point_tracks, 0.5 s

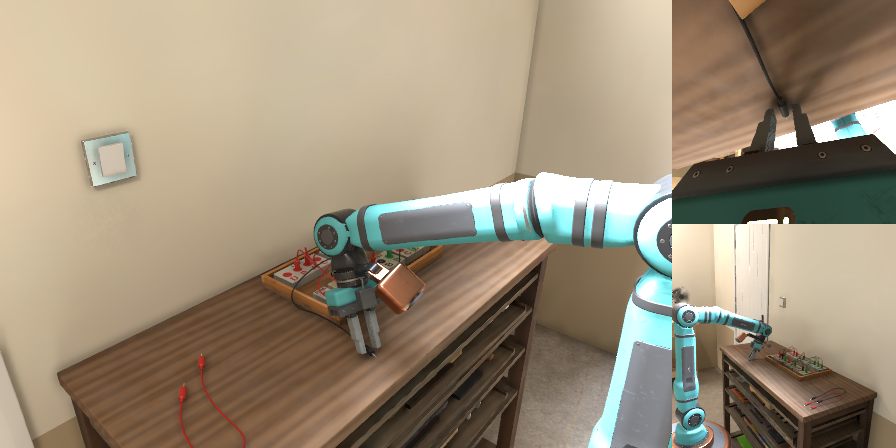R 62 233 974, 23 97 4, 85 -23 48, 24. Base. Camera 632, -1 -91 -41
0: (352.7, 283.4, 0.969)
1: (357.7, 347.0, 0.963)
2: (376.3, 339.3, 0.984)
base: (0.000, 0.000, 0.000)

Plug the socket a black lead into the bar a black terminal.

0: (352.9, 284.9, 0.970)
1: (362.9, 346.4, 0.970)
2: (371.4, 342.9, 0.980)
